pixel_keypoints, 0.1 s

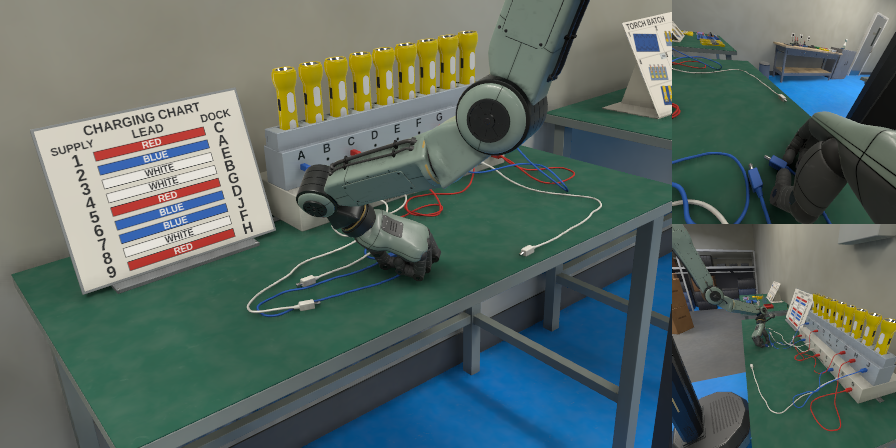R 135 85 1290, 16 66 73, 97 2 -23, 1, tips 23 41 126, 25 69 127, 8 53 85, -13 48 76. Base. Camera 599, -7 -91 -40

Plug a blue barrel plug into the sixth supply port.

R565503500566566500575566501t501508497i502492497m500500497r500500498 B500500500
